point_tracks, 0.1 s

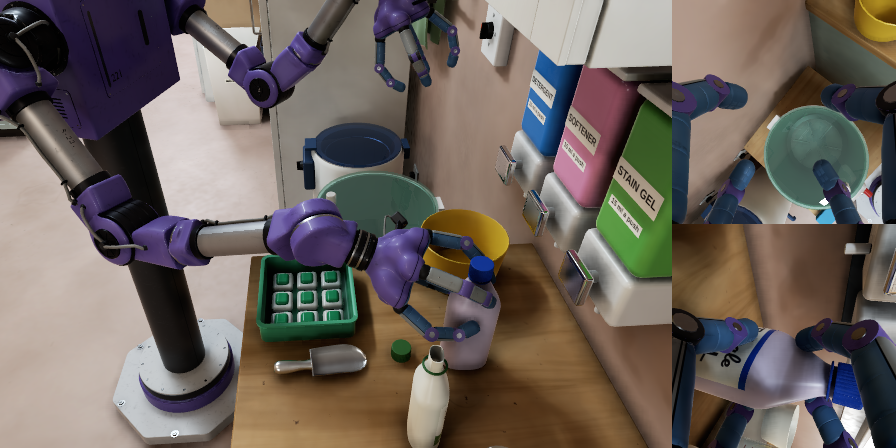R 219 112 774, 93 37 6, 10 -7 -99, 57, tips 0 -47 178, 31 -2 177, -3 30 177, -46 3 178. L 197 -337 1118, 47 80 37, -13 48 -87, 100, tips 0 60 179, 59 0 179, 0 -59 179, -59 0 179. Camera 1622, -1 -79 -62
0: (405.7, 267.3, 0.767)
1: (468.3, 294.1, 0.812)
2: (487.1, 297.7, 0.736)
3: (0.000, -0.047, 0.178)
4: (0.031, -0.002, 0.177)
5: (-0.003, 0.030, 0.177)
6: (-0.046, 0.003, 0.178)
10: (401.2, 19.8, 1.073)
11: (424.3, 77.4, 1.066)
12: (423.1, 65.7, 1.170)
13: (0.000, 0.060, 0.179)
14: (0.059, 0.000, 0.179)
15: (0.000, -0.059, 0.179)
16: (-0.059, 0.000, 0.179)

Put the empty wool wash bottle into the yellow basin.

0: (402.5, 249.0, 0.763)
1: (467.9, 275.2, 0.801)
2: (482.7, 276.0, 0.743)
3: (0.000, -0.033, 0.174)
4: (0.012, 0.004, 0.169)
5: (0.004, 0.013, 0.169)
6: (-0.029, -0.006, 0.172)
10: (401.1, 19.7, 1.074)
11: (424.3, 77.3, 1.066)
12: (423.1, 65.6, 1.170)
14: (0.060, 0.000, 0.179)
15: (0.000, -0.060, 0.179)
16: (-0.060, 0.000, 0.179)
